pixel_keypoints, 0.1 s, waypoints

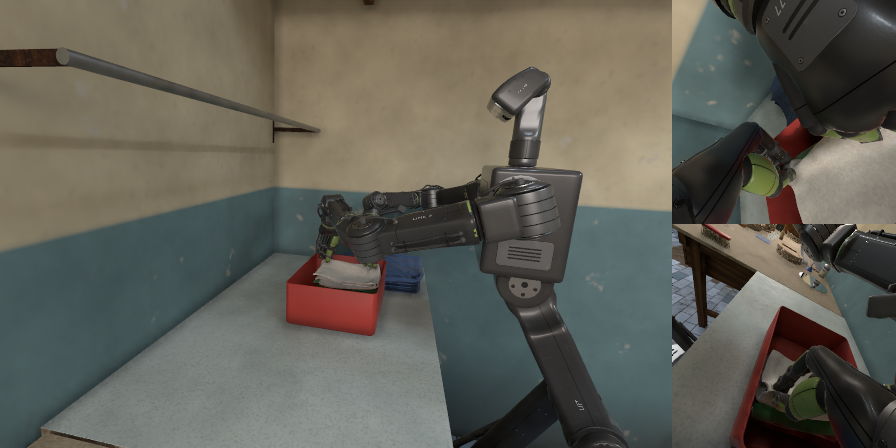R 124 133 1117, 10 98 17, -41 19 -89, 0, tips 17 36 124, 22 51 126, 8 50 127, -12 47 122, -28 49 109. L -27 119 1160, -24 96 16, -15 13 -98, 0, tips 17 -37 124, 21 -53 126, 3 -46 125, -12 -47 121, -27 -49 109. Base. Camera 487, 4 -98 -21

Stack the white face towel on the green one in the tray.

R533506505537556508534561500t502537482i497478490m496487494r500502500 L500501506t503465482i498524489m503510494r500500500l500500500 B500500500
